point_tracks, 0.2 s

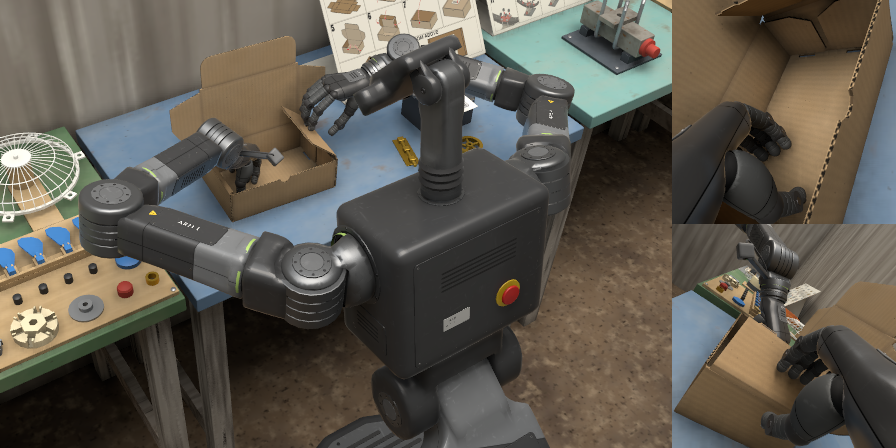R -27 -199 1801, -51 77 38, -71 -13 -69, 46, tips 15 17 125, 21 77 126, 3 78 125, -12 78 121, -28 79 109. L -180 -74 1786, -3 71 70, -23 68 -70, 43, tips 15 -17 124, 21 -75 125, 4 -76 125, -12 -77 122, -27 -79 109. Base. Camera 1211, 3 -72 -69
0: (351.9, 76.5, 1.755)
1: (333.1, 128.8, 1.823)
2: (309.9, 122.2, 1.778)
3: (0.015, 0.017, 0.125)
4: (0.021, 0.077, 0.126)
5: (0.003, 0.078, 0.125)
6: (-0.012, 0.078, 0.121)
7: (-0.028, 0.079, 0.109)
10: (244.1, 140.3, 1.702)
11: (241.8, 196.5, 1.764)
12: (251.0, 176.4, 1.808)
13: (0.015, -0.017, 0.124)
14: (0.021, -0.075, 0.125)
15: (0.004, -0.076, 0.125)
16: (-0.012, -0.077, 0.122)
17: (-0.027, -0.079, 0.109)
base: (0.000, 0.000, 0.000)

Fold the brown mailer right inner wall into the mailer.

0: (343.6, 84.2, 1.758)
1: (327.2, 136.1, 1.828)
2: (303.3, 130.7, 1.784)
7: (-0.028, 0.080, 0.109)
10: (244.1, 144.3, 1.707)
11: (241.9, 199.9, 1.770)
12: (250.7, 180.7, 1.812)
13: (0.015, -0.021, 0.124)
14: (0.021, -0.075, 0.126)
16: (-0.012, -0.076, 0.122)
17: (-0.027, -0.078, 0.109)
